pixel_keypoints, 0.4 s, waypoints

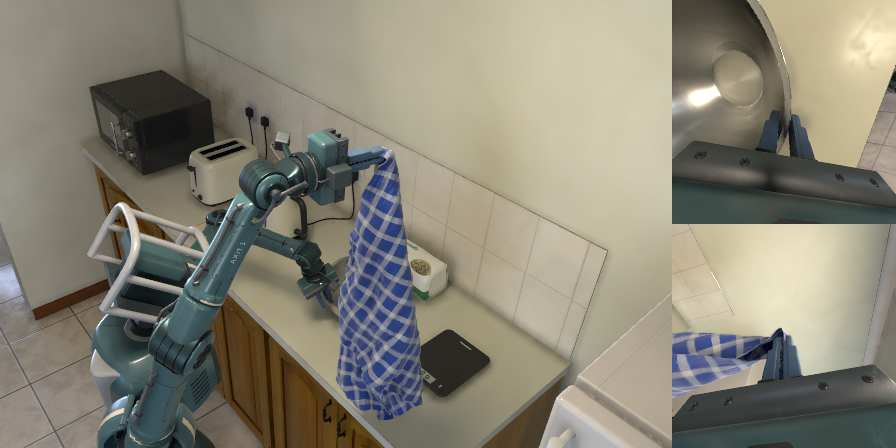R 66 -115 1006, 84 -27 48, 5 -83 -55, 2. L -30 234 1811, 23 71 66, -85 48 -22, 15. Camera 1321, 2 -82 -57

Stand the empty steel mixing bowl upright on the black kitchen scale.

R477420500537402498538389501 L479574499486616500492611498
